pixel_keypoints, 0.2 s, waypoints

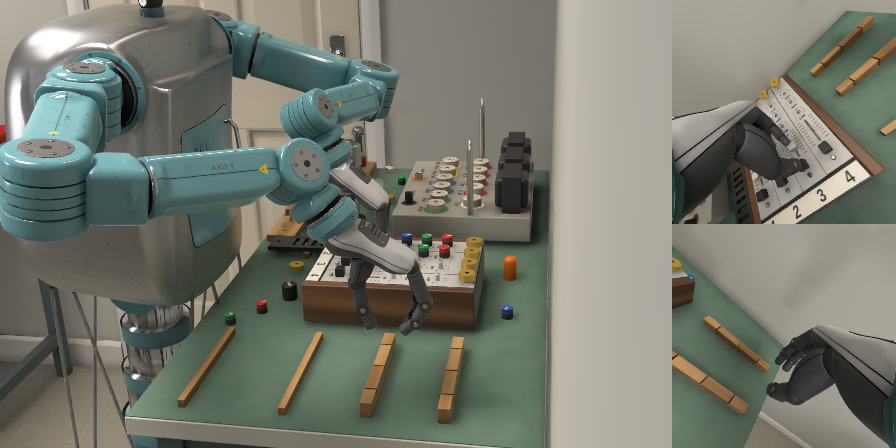R 65 119 1105, 5 93 36, 97 4 -23, 30, tips 15 24 124, 24 69 126, 6 69 125. L 37 35 1419, -10 92 38, -97 -17 16, 15, tips 15 -25 124, 15 -66 125, 7 -44 74. Base. Camera 643, -6 -93 -36

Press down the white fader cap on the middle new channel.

R548509500t500500500i500501500m500500500 L530440503509541503532548503t500500500i500497501m500501500 B500500500
